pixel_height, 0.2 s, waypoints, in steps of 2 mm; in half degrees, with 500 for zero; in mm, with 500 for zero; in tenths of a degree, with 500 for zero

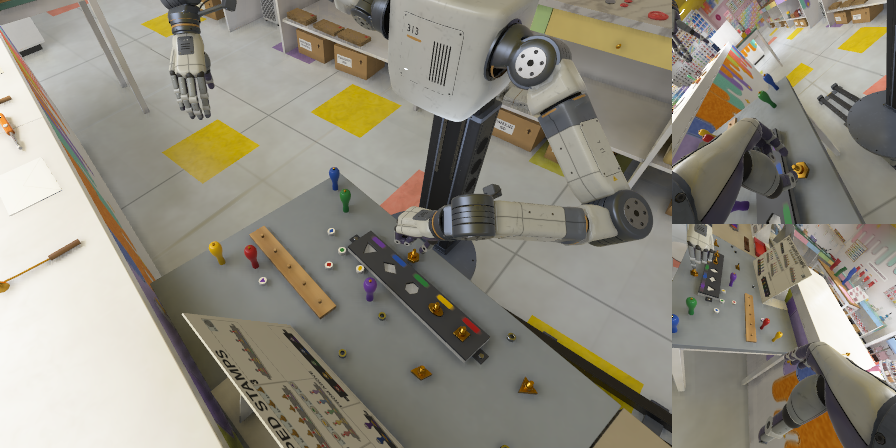R -327 525 826, 0 100 0, 7 0 -100, 96, tips 15 -12 123, 21 106 124, 4 106 125, -13 107 122, -28 104 102. L 140 720 531, -2 100 3, 68 4 -73, 13, tips 15 -27 125, 15 -67 126, 6 -43 74, -10 -40 66, -21 -39 59. Base. Camera 1638, -4 77 63, 100 5 0

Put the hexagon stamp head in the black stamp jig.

R207097556r500500500 L415243458500500500499t500500500i500501500m500500500r500500500l500500500 B500500500
